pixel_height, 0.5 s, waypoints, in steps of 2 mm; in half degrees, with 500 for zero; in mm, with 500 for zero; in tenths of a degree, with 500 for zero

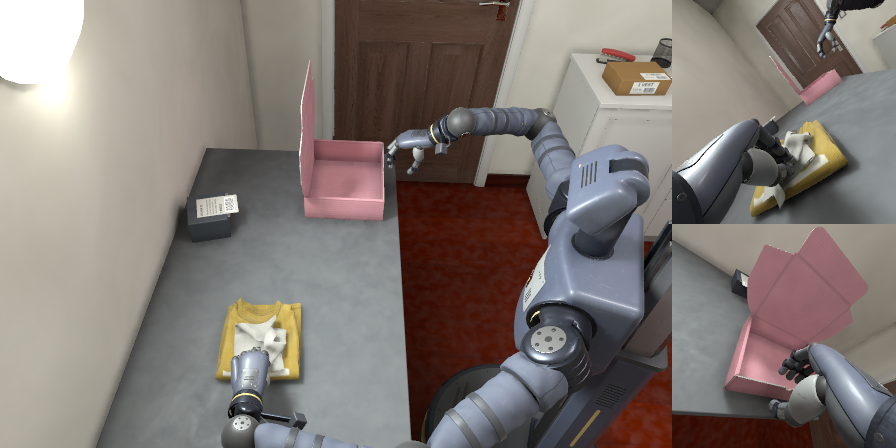R 193 914 1156, -16 99 6, -91 -17 37, 39, tips 15 20 124, 21 74 125, 4 74 125, -13 75 122, -28 76 109. L -151 1027 596, -1 81 59, 2 59 -81, 0, tips 14 -38 125, 20 -52 126, 4 -50 125, -13 -47 122, -27 -49 109. Base. Camera 1879, 1 70 71, 100 -1 0

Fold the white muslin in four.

R400166483500500500499t500500500i500499500m500499500r500500500l500500500 L259356438499500500500t502477491i500514494m501505498r500500500l500500500 B500500500
